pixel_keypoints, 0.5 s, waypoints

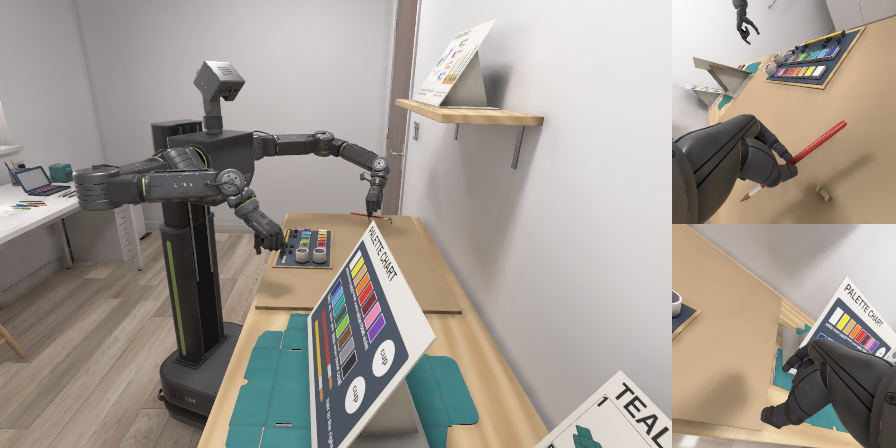R -171 75 976, -3 93 36, 94 15 -30, 35, tips 12 7 105, 13 71 105, 5 36 62, -8 33 55, -18 33 50. L 137 -37 1509, -2 93 36, 33 -33 88, 0, tips 12 -29 105, 14 -46 106, 6 -37 57, -8 -35 51, -18 -33 47. Base. Camera 563, 3 -93 -36

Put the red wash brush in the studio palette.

R432477500424539501444545499t500500500i500500500m500500500r500500499l500500500 L489449420491495420487496425t500495499i500506499m500500500r500500500l500500500 B500500500
